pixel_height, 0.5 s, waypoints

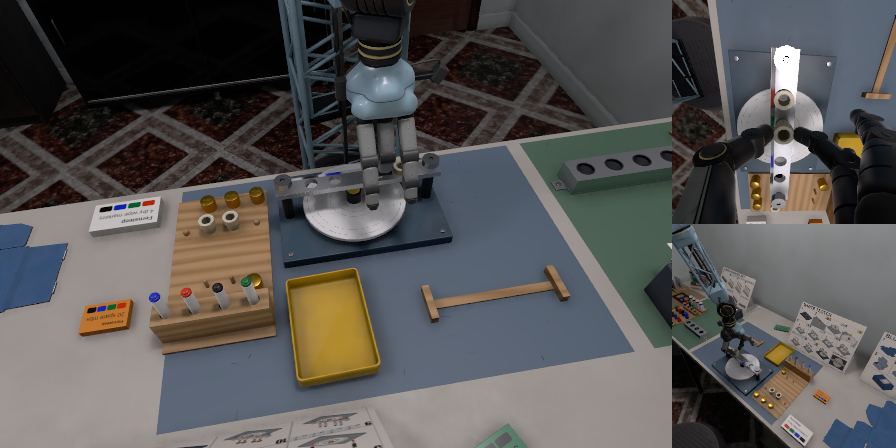R 45 491 554, 1 100 -4, 15 -4 -99, 24, tips 0 -25 175, 30 94 176, 0 22 177, -30 95 176. Base. Camera 620, -4 77 64, 100 6 0

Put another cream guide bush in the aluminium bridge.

R377157124500500500485t500507497i500500500m500489497r500500500
